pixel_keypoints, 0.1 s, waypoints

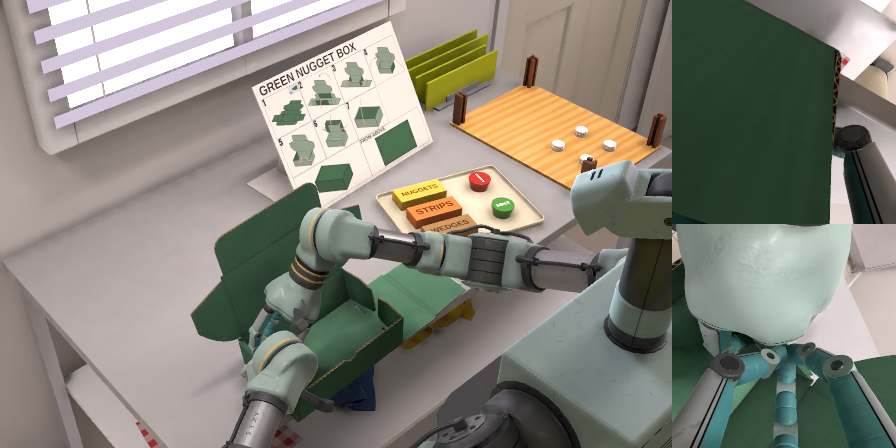R -118 209 1445, -46 82 35, -82 -54 19, 0, tips 0 -3 145, 5 5 147, -5 5 146. L -115 276 1478, -18 32 93, 4 95 -31, 6, tips 0 10 144, 12 -9 145, -8 -2 143. Base. Camera 1164, 0 -78 -63

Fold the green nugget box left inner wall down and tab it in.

R460609504445712501411676508t500528478i462476459m536477462 L440725501431750502431733501t500499498i490508494m506498498 B501500500
